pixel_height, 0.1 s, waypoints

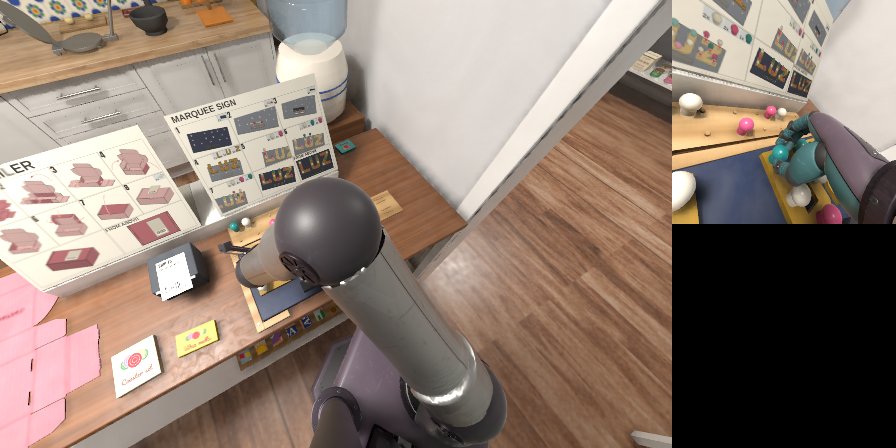R -144 663 359, 6 95 31, 28 -31 91, 17, tips 15 32 123, 24 64 125, 6 64 125, -10 43 56, -22 42 51. Base. Camera 718, 0 86 51, 100 0 0

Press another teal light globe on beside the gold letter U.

R287233059499500499486t503524491i497485495m500486494r500500500l501500501 B500500500
